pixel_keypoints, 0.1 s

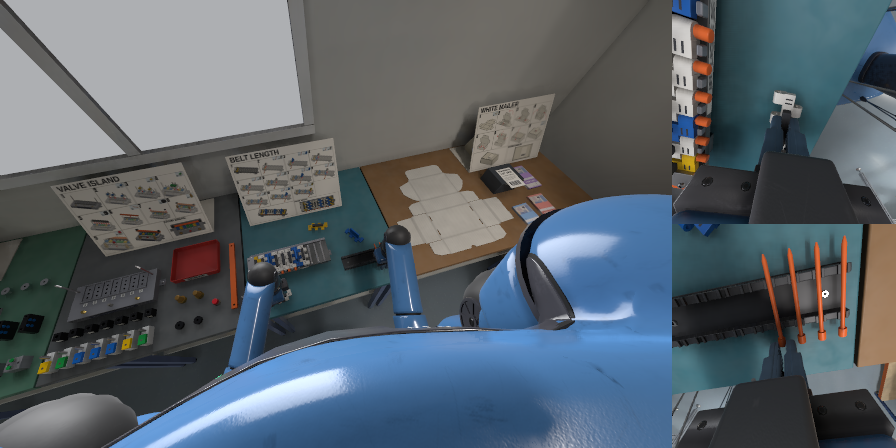R 183 157 866, 0 53 85, 96 -23 15, 7. L -202 260 808, 0 53 85, 38 78 -49, 9. Base. Camera 848, 0 -53 -85

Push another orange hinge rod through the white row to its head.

R553540495544560497548558495 L435592500444610503442603497
